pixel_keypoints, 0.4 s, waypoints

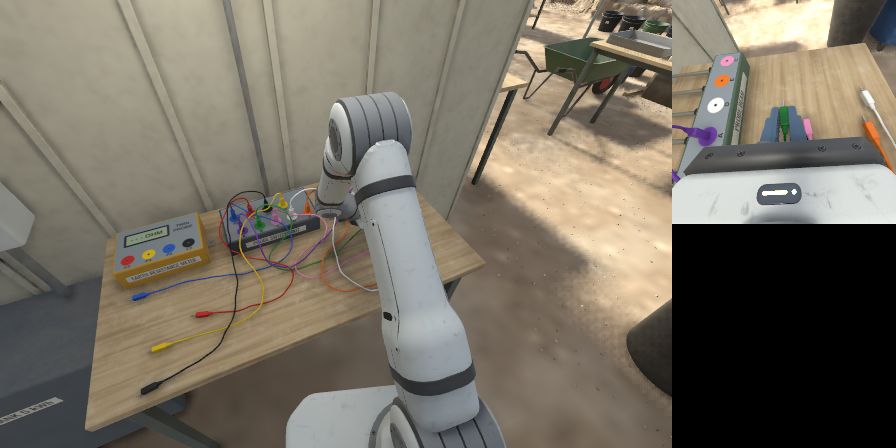R 142 -22 920, 72 15 68, 41 69 -60, 12. Base. Camera 732, 0 -69 -72

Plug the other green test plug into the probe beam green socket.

R528413416543445435545453442 B500500500
